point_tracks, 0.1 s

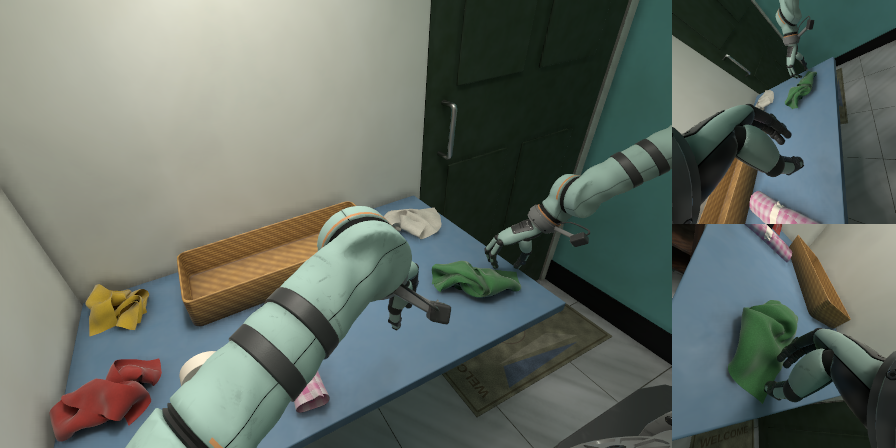R 387 90 802, 8 83 56, -97 -7 24, 31, tips 13 18 104, 18 62 105, 4 62 105. L 92 124 501, 8 83 56, -43 53 -73, 30, tips 13 -18 105, 18 -61 106, 4 -61 105. Base. Camera 1370, -8 -83 -56
0: (516.2, 218.8, 0.735)
1: (517.7, 263.8, 0.796)
2: (493.2, 261.7, 0.808)
3: (0.013, 0.018, 0.104)
4: (0.018, 0.062, 0.105)
5: (0.004, 0.062, 0.105)
10: (402.3, 243.0, 0.434)
11: (394.6, 323.2, 0.482)
12: (404.9, 298.0, 0.519)
13: (0.013, -0.018, 0.105)
14: (0.018, -0.061, 0.106)
15: (0.004, -0.061, 0.105)
base: (0.000, 0.000, 0.000)

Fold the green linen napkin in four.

0: (516.0, 221.0, 0.739)
1: (517.5, 265.8, 0.800)
2: (493.1, 263.6, 0.812)
3: (0.013, 0.017, 0.104)
4: (0.018, 0.061, 0.105)
10: (402.2, 243.2, 0.433)
11: (394.5, 323.5, 0.482)
12: (404.8, 298.2, 0.518)
